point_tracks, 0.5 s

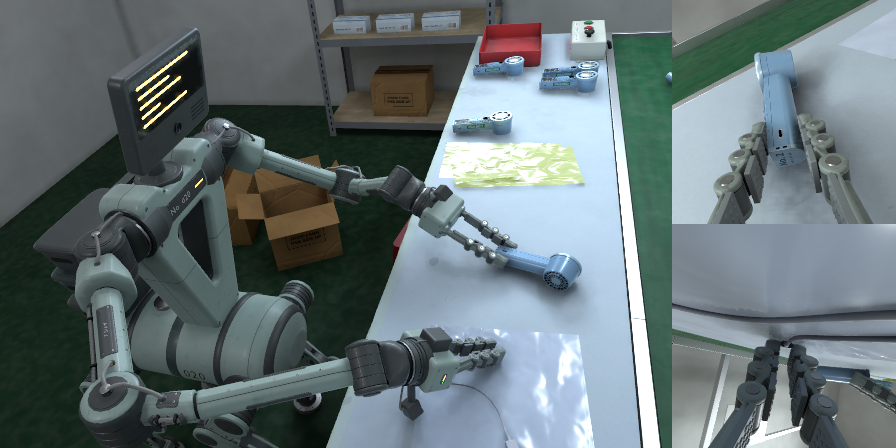R 246 204 894, 84 3 55, -47 -47 75, 10. L 315 52 1065, 79 54 -29, -61 62 -49, 28. Camera 745, -15 -79 -59
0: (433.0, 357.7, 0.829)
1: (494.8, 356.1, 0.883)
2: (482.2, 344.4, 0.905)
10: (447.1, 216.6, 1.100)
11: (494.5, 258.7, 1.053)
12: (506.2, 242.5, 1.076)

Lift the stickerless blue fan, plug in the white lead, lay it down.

0: (429.8, 337.0, 0.799)
1: (491.5, 335.7, 0.858)
2: (479.7, 327.4, 0.878)
10: (445.9, 205.5, 1.074)
11: (497.4, 244.0, 1.034)
12: (502.7, 237.0, 1.044)
